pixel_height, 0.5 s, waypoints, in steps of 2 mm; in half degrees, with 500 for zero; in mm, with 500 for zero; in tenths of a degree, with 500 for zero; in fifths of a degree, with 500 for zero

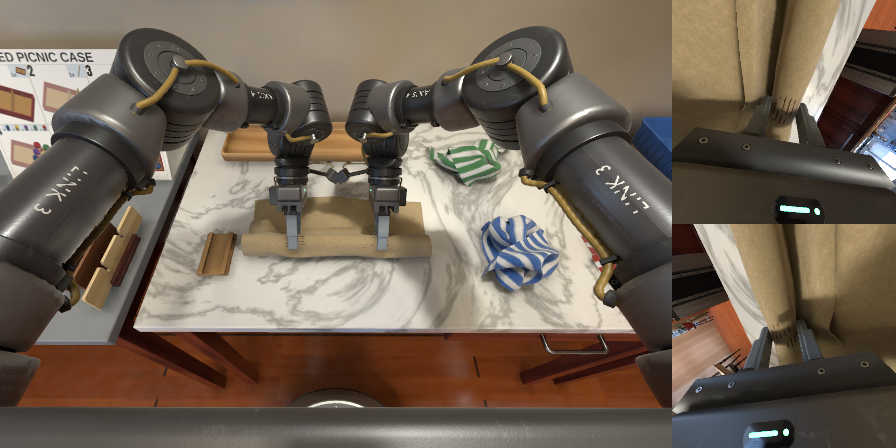R 94 546 348, -1 78 -63, 1 63 78, 35. L -88 547 350, 0 78 -62, 0 -62 -78, 35. Base. Head 0 54. Camera 1396, 0 81 58, 100 0 0

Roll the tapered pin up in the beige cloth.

R382238439495500499495 L291238438495500501494 B500500500 E501500
